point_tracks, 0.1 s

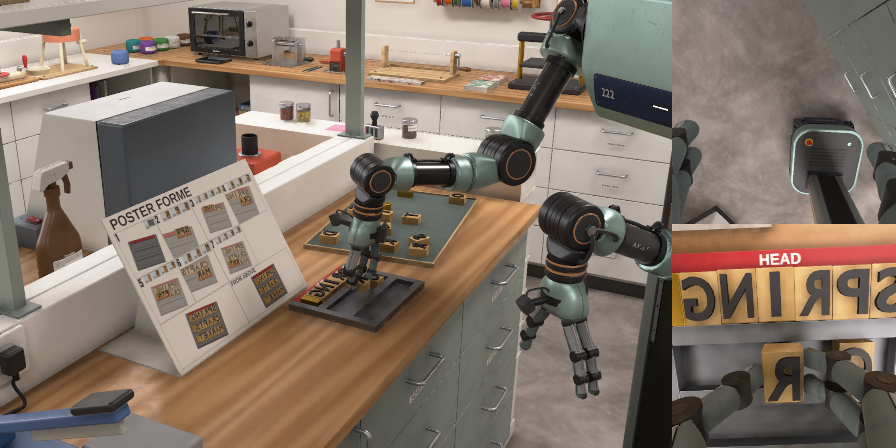R 46 116 1703, -11 90 41, 48 -32 82, 25, tips 0 -22 145, 12 21 147, -12 20 147. L 337 214 1268, 0 93 36, -41 -33 85, 126, tips 0 75 145, 12 -74 147, -12 -74 147. Base. Camera 760, 0 -93 -36
0: (364.4, 226.8, 1.653)
1: (352.4, 283.4, 1.684)
2: (362.4, 275.2, 1.721)
3: (0.000, -0.022, 0.145)
4: (0.012, 0.021, 0.147)
5: (-0.012, 0.020, 0.147)
10: (562.3, 291.5, 1.225)
11: (525.7, 340.7, 1.330)
12: (586.5, 385.5, 1.206)
13: (0.000, 0.075, 0.145)
14: (0.012, -0.074, 0.147)
15: (-0.012, -0.074, 0.147)
base: (0.000, 0.000, 0.000)

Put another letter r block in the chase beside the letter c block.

0: (365.4, 231.1, 1.656)
1: (354.9, 286.2, 1.693)
2: (361.7, 280.6, 1.718)
3: (0.000, -0.013, 0.142)
4: (0.012, 0.014, 0.145)
5: (-0.012, 0.013, 0.144)
10: (562.2, 291.5, 1.225)
11: (525.6, 340.7, 1.330)
12: (586.4, 385.5, 1.206)
